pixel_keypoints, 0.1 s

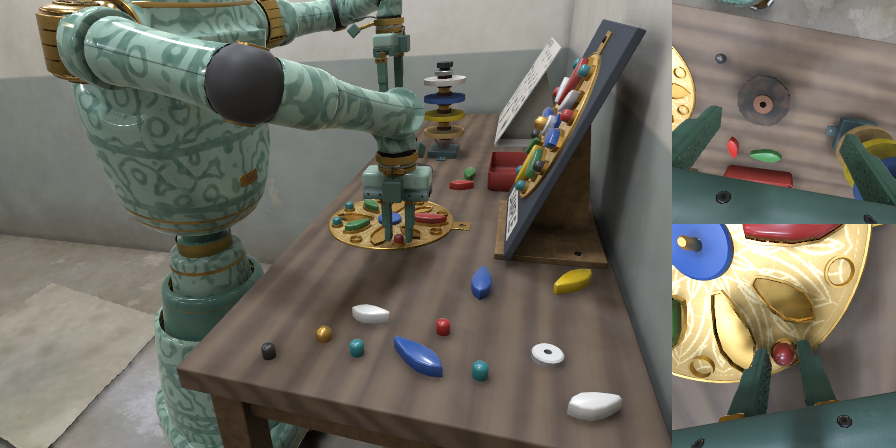R 113 18 833, 8 91 40, 94 6 -33, 26. L 135 -333 1128, 9 91 40, 40 -41 82, 110. Base. Camera 388, -8 -91 -41

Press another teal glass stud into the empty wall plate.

R560416498547510499575514497 L552214500
